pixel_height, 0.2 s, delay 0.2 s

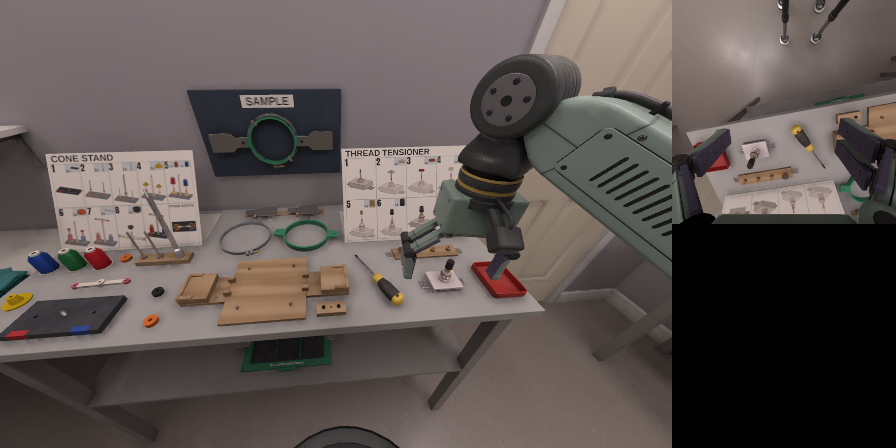R 179 275 247, 0 100 0, -99 0 11, 120. Base. Camera 481, 0 59 81, 100 0 0

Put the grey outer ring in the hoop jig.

R447271207 B506575449
